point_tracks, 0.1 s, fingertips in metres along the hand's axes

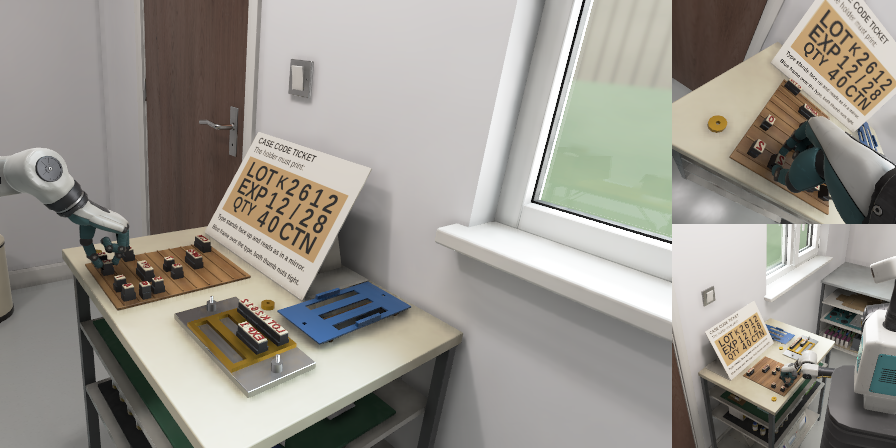R -460 73 924, -10 94 33, 75 -14 65, 6, tips 15 31 124, 16 62 125, 6 44 74, -10 40 66, -21 39 59. Base. Camera 458, 11 -94 -33
0: (102.3, 202.4, 0.885)
1: (99.0, 260.6, 0.916)
2: (113.0, 258.0, 0.933)
3 thumb: (0.015, 0.031, 0.124)
4 index: (0.016, 0.062, 0.125)
5 middle: (0.006, 0.044, 0.074)
6 ring: (-0.010, 0.040, 0.066)
7 little: (-0.021, 0.039, 0.059)
base: (0.000, 0.000, 0.000)

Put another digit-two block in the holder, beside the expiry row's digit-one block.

0: (101.9, 202.8, 0.884)
1: (100.3, 260.7, 0.917)
2: (111.0, 258.7, 0.930)
3 thumb: (0.015, 0.037, 0.123)
4 index: (0.016, 0.054, 0.123)
5 middle: (0.006, 0.044, 0.073)
6 ring: (-0.010, 0.040, 0.065)
7 little: (-0.021, 0.039, 0.058)
